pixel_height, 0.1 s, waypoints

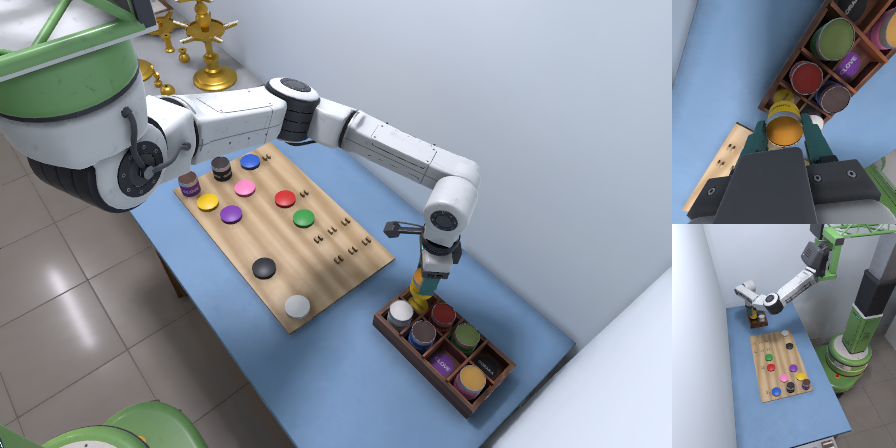R 206 800 504, 0 100 0, -7 0 -100, 49. Base. Camera 935, 2 78 63, 100 -3 0

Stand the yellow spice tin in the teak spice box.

R425278134500501499491 B500500500
